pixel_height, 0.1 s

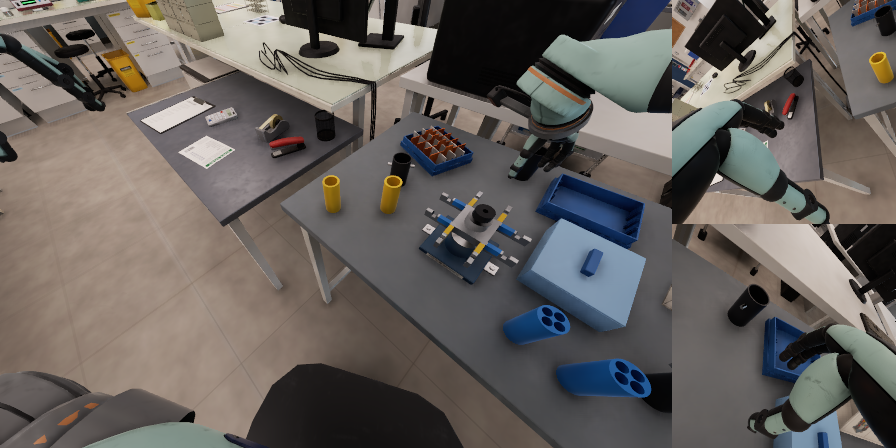R 359 305 343, 0 100 -1, 95 0 30, 61, tips 12 3 104, 17 76 105, 3 76 105. L -315 115 232, 0 100 0, -26 0 -96, 81, tips 13 10 103, 18 -89 104, 3 -90 105. Base. Camera 439, -4 80 59, 100 5 0

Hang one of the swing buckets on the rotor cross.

R536156130501473500501t500500500i500500500m500500500 L052123324500500500500 B500500500
